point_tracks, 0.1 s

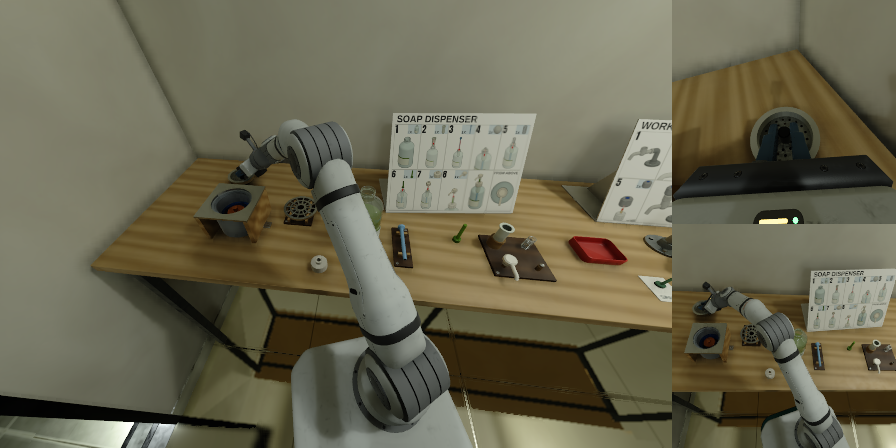R -359 -196 849, -75 16 65, 40 -67 63, 16. Camera 524, 0 -68 -73
0: (256.7, 160.2, 0.772)
1: (237.0, 173.7, 0.838)
2: (243.4, 168.7, 0.861)

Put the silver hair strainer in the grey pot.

0: (253.5, 149.3, 0.732)
1: (233.6, 164.0, 0.800)
2: (239.1, 159.9, 0.818)
